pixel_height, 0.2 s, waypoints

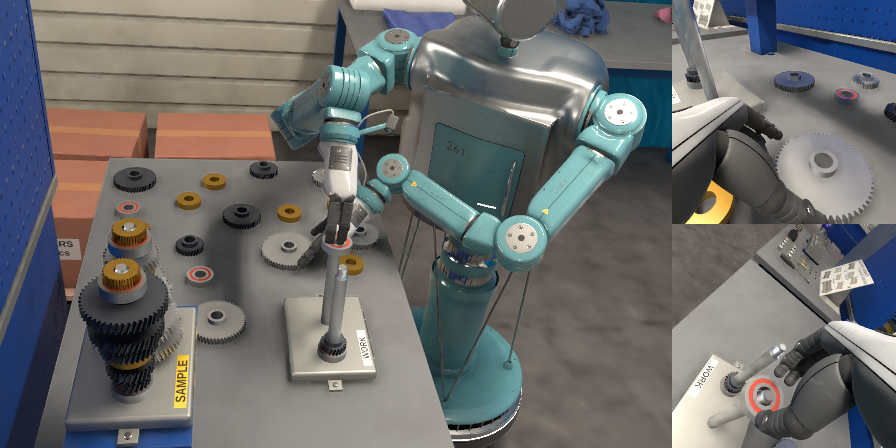R 66 654 941, 0 100 0, -5 0 -100, 41, tips 15 16 124, 21 72 125, 4 72 125. L 29 848 1149, -63 76 14, 22 0 98, 64, tips 15 6 124, 15 -100 125, 7 -44 74. Base. Camera 879, 5 57 82, 100 -10 0

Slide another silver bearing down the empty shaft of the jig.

R337227226500500500497t500500500i500496500m500496500 L309245031500500500499t500500500i500501500m500500500 B500500500
